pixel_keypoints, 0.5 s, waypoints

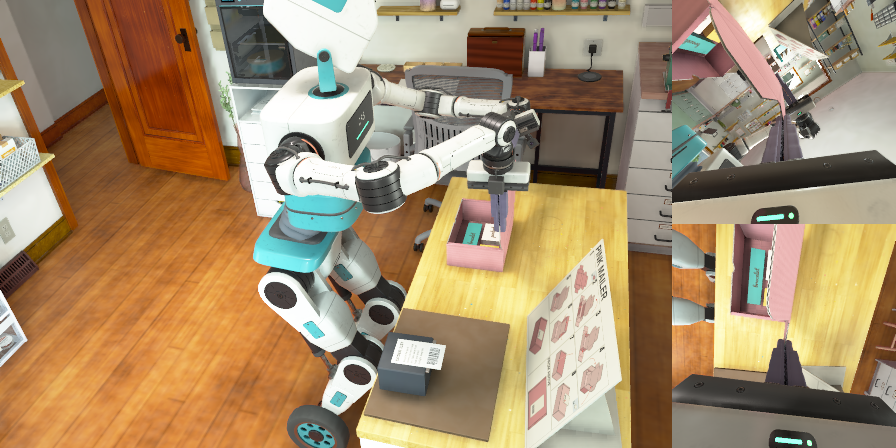R 381 2 1490, 19 77 61, 93 7 -36, 2. L 428 -184 1626, -36 53 -77, 78 -29 -56, 2. Base. Camera 1846, -11 -81 -57

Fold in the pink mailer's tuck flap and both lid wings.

R653438504655501502662500503 L666368510658396512656401511 B500500500
